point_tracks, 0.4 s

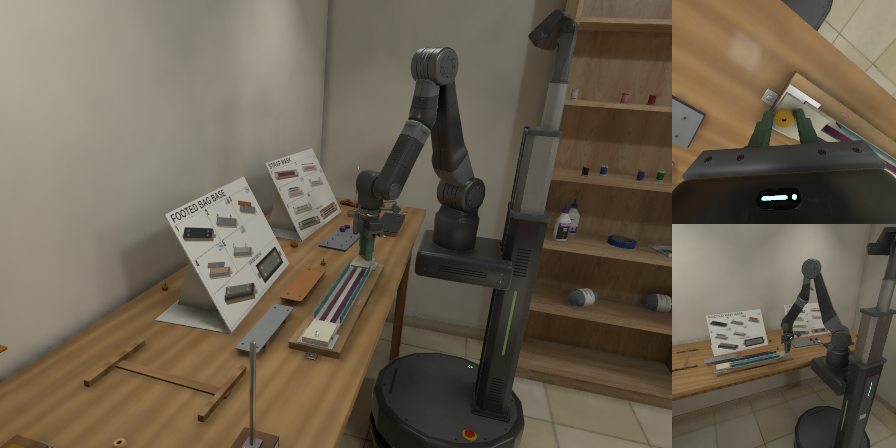R 92 93 1415, -6 95 31, 37 31 -87, 33. Base. Camera 571, 6 -95 -31
0: (367.9, 216.1, 1.377)
1: (361.0, 249.8, 1.438)
2: (368.4, 256.2, 1.392)
base: (0.000, 0.000, 0.000)

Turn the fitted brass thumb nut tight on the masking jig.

0: (368.0, 216.0, 1.377)
1: (363.4, 251.7, 1.423)
2: (366.2, 254.2, 1.406)
